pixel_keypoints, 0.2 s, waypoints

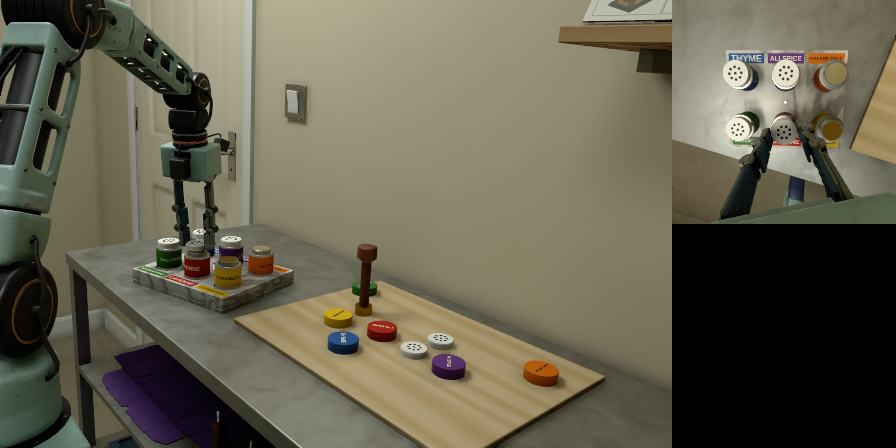R -272 23 1182, -2 94 35, 95 12 -28, 42. Base. Camera 450, 5 -97 -25

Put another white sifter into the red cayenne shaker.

R357437502350522501372526504
